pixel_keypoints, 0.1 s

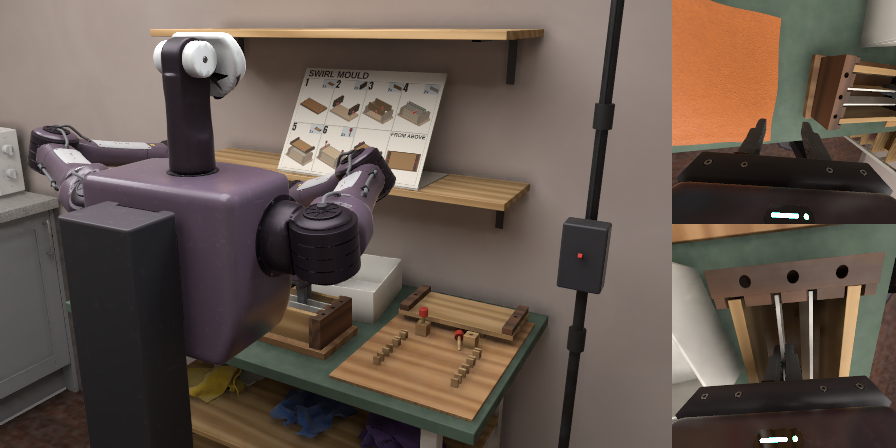R -76 205 1550, 1 95 30, -51 26 -82, 3. L -353 103 1627, 23 96 16, 83 -11 -55, 50. Base. Camera 1588, 0 -95 -30

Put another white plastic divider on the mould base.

R467555500472621503463628496 L349492500
